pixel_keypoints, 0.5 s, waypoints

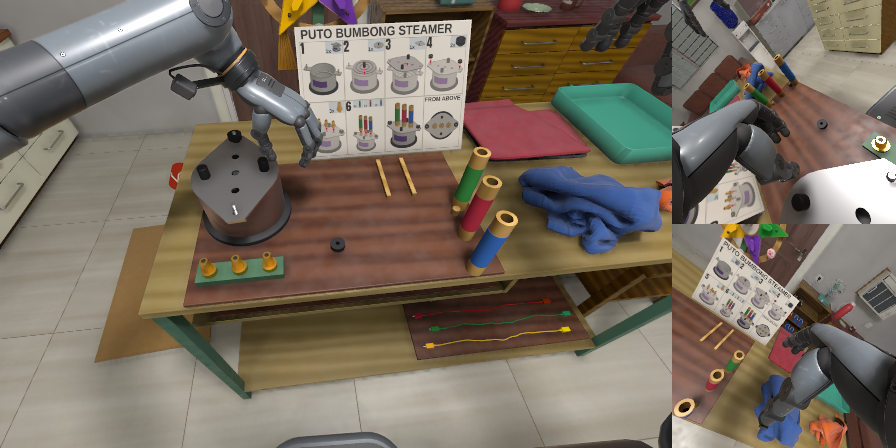R 353 -199 374, 0 64 77, -6 -77 64, 96, tips 17 -13 122, 29 106 123, 6 107 125, -18 107 121. L -84 -120 544, -1 63 78, -99 -9 6, 42, tips 17 -18 124, 26 -76 124, 6 -76 125, -15 -76 121. Camera 1324, 0 -64 -77

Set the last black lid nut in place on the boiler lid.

R872097501 L491389507474466510510475503t500501500i500498500m500499500r500499500
